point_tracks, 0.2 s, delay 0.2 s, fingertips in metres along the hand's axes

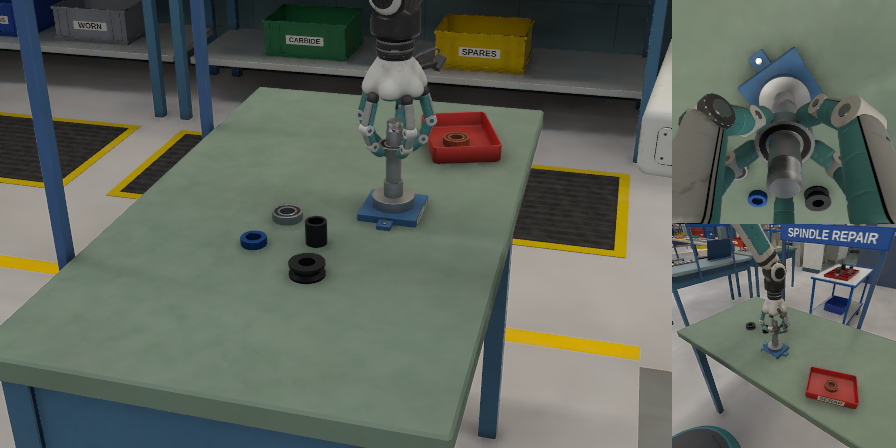R 95 -132 1553, 2 89 46, -26 45 -85, 44, tips 0 -29 146, 29 -9 145, 18 25 146, -18 25 146, -28 -9 145. Base. Camera 724, -2 -89 -46
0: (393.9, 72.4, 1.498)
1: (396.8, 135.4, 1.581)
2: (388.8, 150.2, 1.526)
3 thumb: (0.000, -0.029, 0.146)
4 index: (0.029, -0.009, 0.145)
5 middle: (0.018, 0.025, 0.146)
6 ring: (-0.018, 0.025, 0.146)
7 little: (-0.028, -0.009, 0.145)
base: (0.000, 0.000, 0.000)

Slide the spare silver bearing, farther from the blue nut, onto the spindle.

0: (393.6, 94.3, 1.515)
1: (395.8, 157.2, 1.591)
2: (389.7, 169.1, 1.549)
3 thumb: (0.000, -0.005, 0.133)
4 index: (-0.003, 0.003, 0.125)
5 middle: (0.000, -0.004, 0.126)
6 ring: (0.001, -0.005, 0.125)
7 little: (0.002, 0.003, 0.127)
